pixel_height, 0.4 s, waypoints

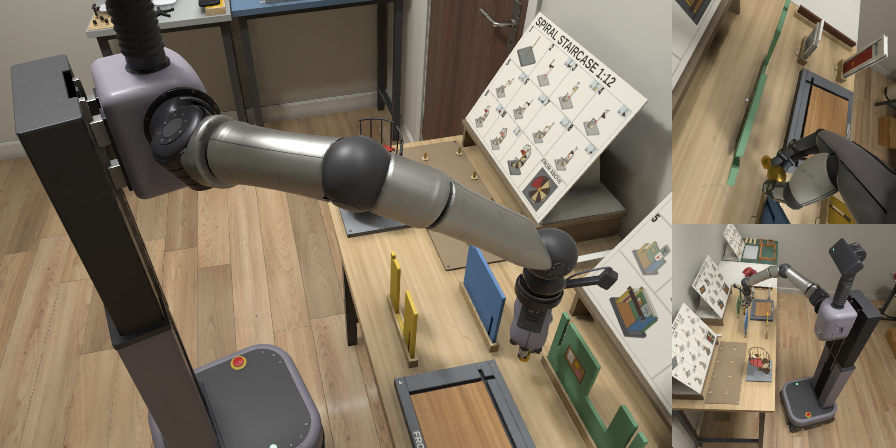R 280 744 546, 23 81 54, -34 58 -74, 18, tips 13 23 105, 20 51 106, 5 54 105, -9 35 48. Base. Camera 856, -3 67 74, 100 5 0

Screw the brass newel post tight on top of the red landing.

R532323125500496499485t501511497i499492497m500495499r500500500 B500500500
